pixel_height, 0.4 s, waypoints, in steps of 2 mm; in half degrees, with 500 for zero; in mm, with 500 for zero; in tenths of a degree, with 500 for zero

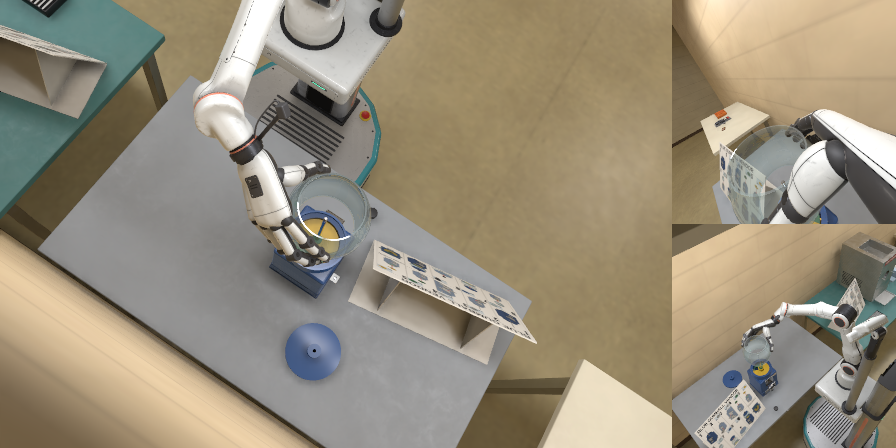R 125 1075 336, 77 64 -3, -5 1 -100, 136, tips 23 -29 169, 30 154 174, 6 156 175, -18 149 173, -40 146 146. Base. Camera 2263, 13 95 28, 99 -14 0

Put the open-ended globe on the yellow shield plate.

R317225553500501500500t496523504i498475506m501484503r501491502l500500500 B500500500
